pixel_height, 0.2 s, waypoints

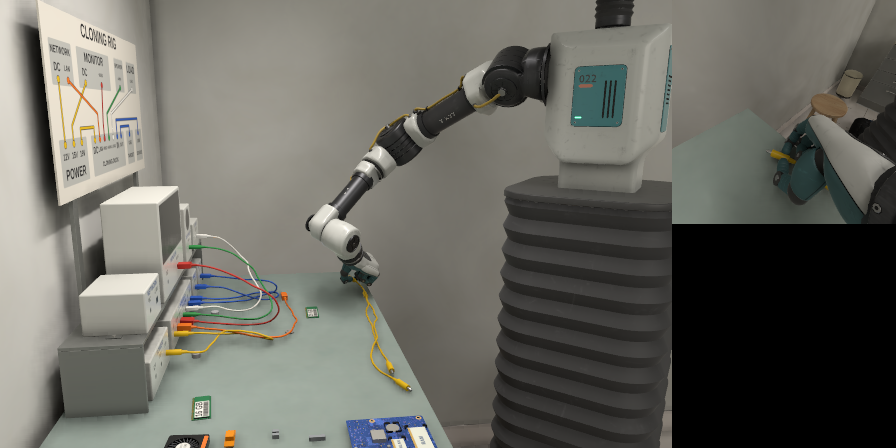R 44 452 1372, -26 86 45, 86 0 52, 0, tips 18 35 106, 19 56 108, 7 45 63, -10 42 56, -22 42 51. Base. Camera 470, 0 21 98, 100 0 0

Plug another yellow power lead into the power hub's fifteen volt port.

R352270052504503503499t501504499i501496498m500500501r500501500l501499500 B500500500
